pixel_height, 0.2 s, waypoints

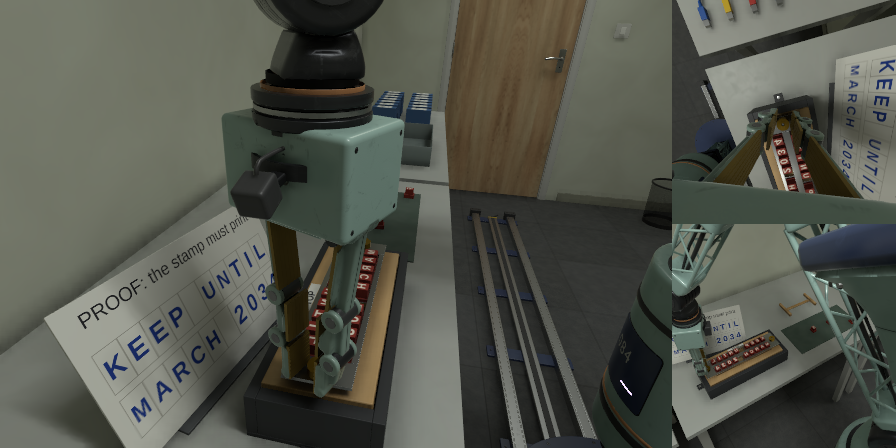R -16 305 320, 0 100 0, -82 0 57, 28. Base. Camera 413, 1 43 90, 100 -3 0

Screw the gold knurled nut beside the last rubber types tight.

R314359108500459500500 B500500500
